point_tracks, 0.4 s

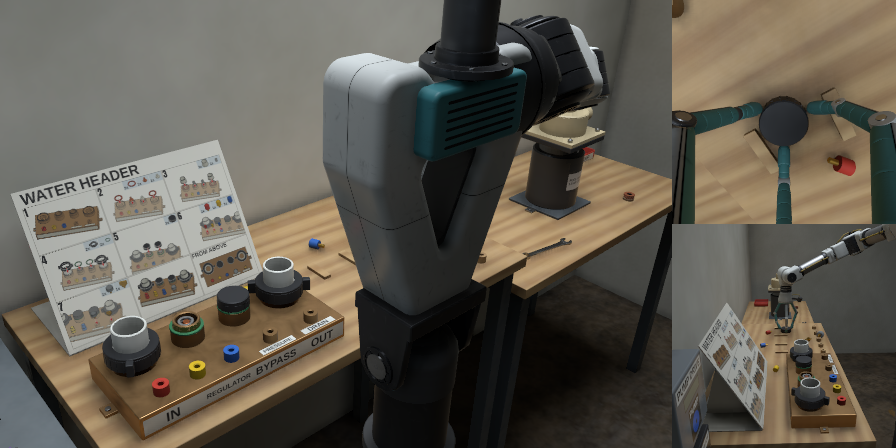R 189 17 1612, -2 88 47, -95 -16 27, 59, tips 0 -35 200, 32 18 199, -31 18 200. Base. Camera 787, 1 -88 -47
0: (419.6, 183.5, 1.556)
1: (432.4, 233.0, 1.602)
2: (399.1, 227.4, 1.623)
3: (0.000, -0.035, 0.200)
4: (0.032, 0.018, 0.199)
5: (-0.031, 0.018, 0.200)
base: (0.000, 0.000, 0.000)

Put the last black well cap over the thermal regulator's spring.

0: (419.7, 183.4, 1.556)
1: (428.0, 232.3, 1.604)
2: (403.4, 228.1, 1.620)
3: (0.000, -0.024, 0.198)
4: (0.021, 0.012, 0.198)
5: (-0.019, 0.011, 0.197)
